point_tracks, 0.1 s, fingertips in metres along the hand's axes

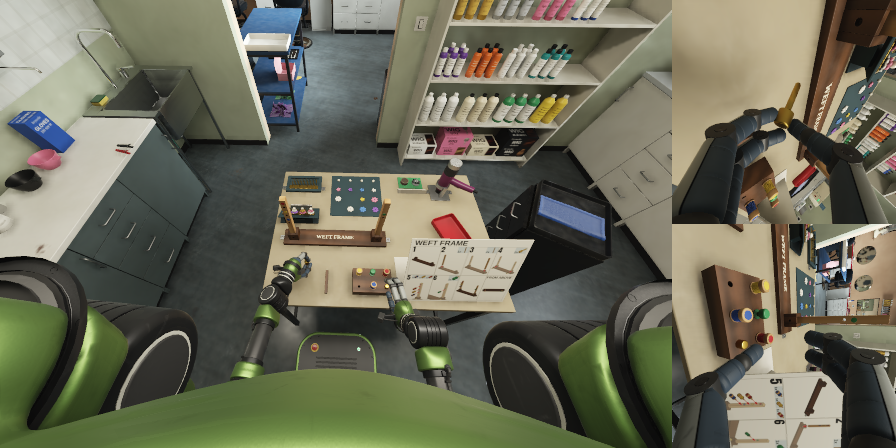R 186 223 775, -17 -47 87, -2 -88 -48, 45, tips 0 -32 146, 12 30 146, -12 30 146. L -118 162 927, 34 -5 94, 10 -99 -9, 4, tips 0 12 145, 12 -15 147, -12 -4 143. Base. Camera 956, 0 -52 -86
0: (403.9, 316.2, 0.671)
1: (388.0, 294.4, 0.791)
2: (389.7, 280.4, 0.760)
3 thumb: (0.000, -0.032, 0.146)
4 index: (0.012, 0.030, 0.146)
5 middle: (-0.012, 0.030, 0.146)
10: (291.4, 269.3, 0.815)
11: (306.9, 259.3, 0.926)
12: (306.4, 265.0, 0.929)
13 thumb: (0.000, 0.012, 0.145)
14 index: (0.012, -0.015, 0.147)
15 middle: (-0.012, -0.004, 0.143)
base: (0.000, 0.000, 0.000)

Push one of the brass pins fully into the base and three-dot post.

0: (403.8, 316.1, 0.671)
1: (388.0, 294.3, 0.791)
2: (389.7, 280.4, 0.760)
3 thumb: (0.000, -0.031, 0.146)
5 middle: (-0.012, 0.031, 0.146)
10: (286.9, 268.1, 0.830)
11: (301.4, 257.7, 0.943)
12: (300.3, 262.0, 0.946)
13 thumb: (0.000, 0.005, 0.142)
14 index: (0.012, -0.002, 0.143)
15 middle: (-0.012, -0.005, 0.144)
